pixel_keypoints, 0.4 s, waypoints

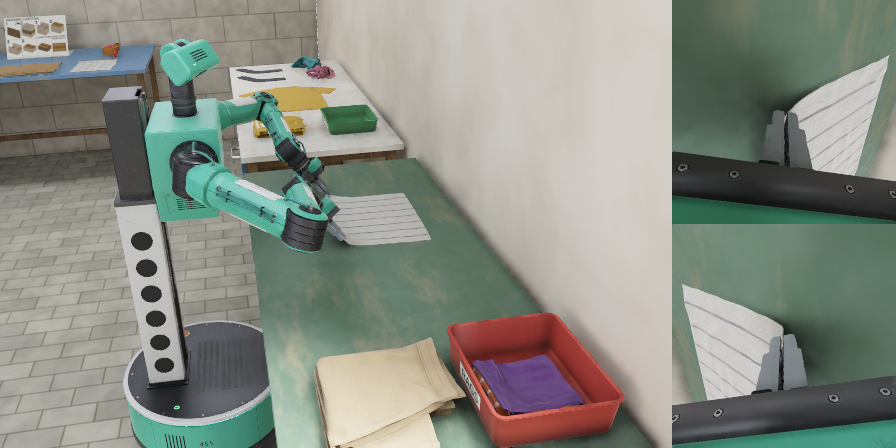R 14 36 2007, 63 65 43, -71 71 -3, 2. L -35 -115 2325, 64 69 32, 76 -52 -39, 2. Base. Camera 968, -3 -89 -45

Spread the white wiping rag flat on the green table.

R479478500507511500500523500 L468415500493447499486455501 B500500500
